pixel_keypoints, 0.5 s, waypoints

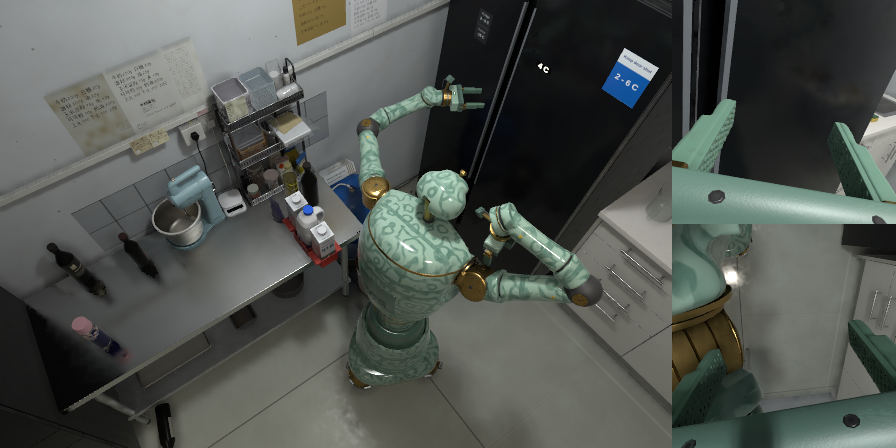R 514 81 1474, 19 46 86, 64 -73 25, 100. L 588 -515 1885, 100 2 -6, -5 84 -55, 76. Base. Camera 1771, -3 -55 -84

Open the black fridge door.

R663511500648557500669515500 L612311500 B509500491
